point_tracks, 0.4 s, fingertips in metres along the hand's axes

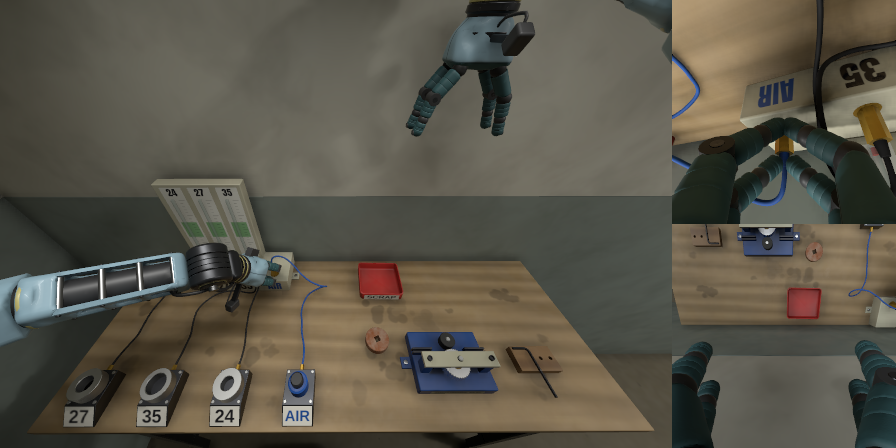R 199 -169 378, 0 76 66, -100 1 -1, 112, tips 19 -66 131, 19 66 131, -19 66 131, -19 -66 131. L -181 128 605, 19 24 95, -94 -23 24, 0, tips 19 5 130, 19 -5 130, -19 -8 131, -19 9 131. Base. Camera 579, 0 -75 -66
0: (483.8, 29.0, 0.299)
1: (491.6, 122.9, 0.379)
2: (414.0, 123.2, 0.377)
3 thumb: (0.019, -0.066, 0.131)
4 index: (0.019, 0.066, 0.131)
5 middle: (-0.019, 0.066, 0.131)
6 ring: (-0.019, -0.066, 0.131)
10: (241.9, 268.2, 0.491)
11: (264.6, 269.5, 0.607)
12: (271.0, 271.6, 0.602)
13 thumb: (0.019, 0.005, 0.130)
14 index: (0.019, -0.005, 0.130)
15 middle: (-0.019, -0.008, 0.131)
16 ring: (-0.019, 0.009, 0.131)
base: (0.000, 0.000, 0.000)

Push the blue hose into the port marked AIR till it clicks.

0: (483.7, 29.2, 0.300)
1: (491.5, 123.1, 0.379)
2: (413.9, 123.3, 0.378)
10: (241.8, 268.1, 0.490)
11: (262.1, 268.6, 0.609)
12: (273.2, 272.2, 0.600)
13 thumb: (0.019, 0.015, 0.131)
14 index: (0.019, -0.016, 0.131)
15 middle: (-0.019, -0.017, 0.131)
16 ring: (-0.019, 0.018, 0.131)
